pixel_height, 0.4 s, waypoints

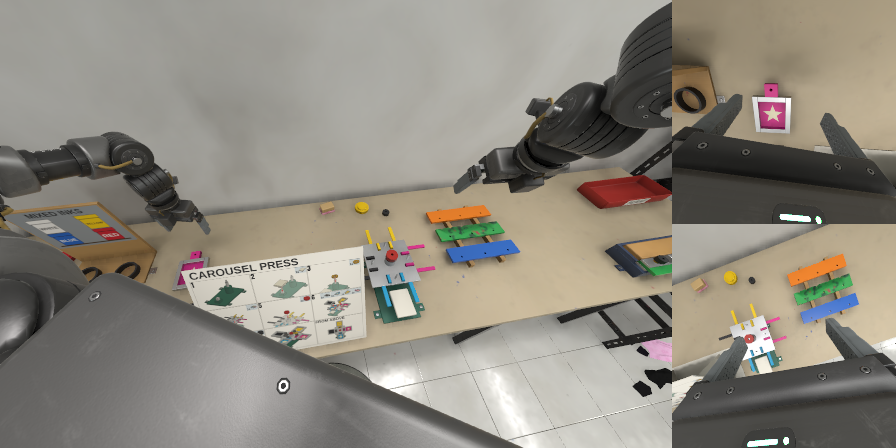R 323 323 360, 6 89 45, 100 -8 3, 110. L -477 575 436, -8 100 5, 100 8 -4, 110. Base. Head 20 52. Camera 728, 0 78 62, 100 0 0

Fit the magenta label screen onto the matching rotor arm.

R487184404 L186260049455473488500 B500500500 E499500
